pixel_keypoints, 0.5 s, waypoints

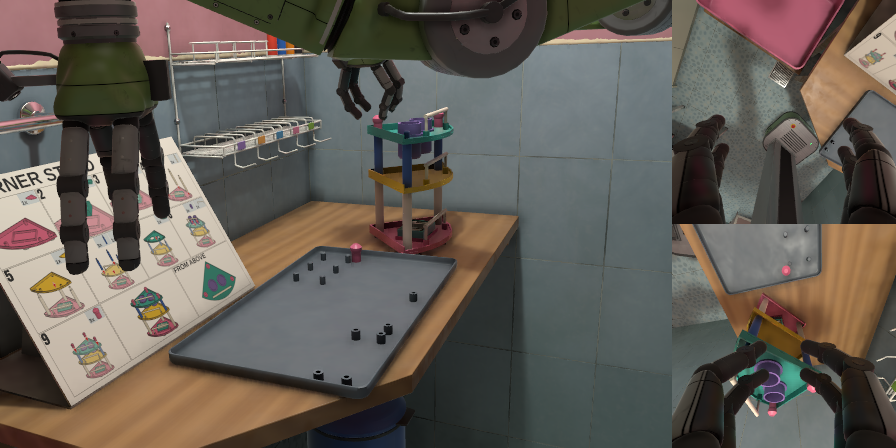R 73 -219 1216, 20 84 50, -84 -12 53, 37, tips 18 -26 147, 18 27 146, -18 26 147, -18 -26 147. L -177 2 537, 4 96 27, -10 -27 96, 126, tips 18 74 147, 18 -74 147, -18 -74 147, -18 74 147. Base. Camera 409, -4 -96 -27

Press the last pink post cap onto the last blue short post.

R508363510534453496513446509t500499500i500500500m500500500r500500500 L270285499306472500268543500 B500500500
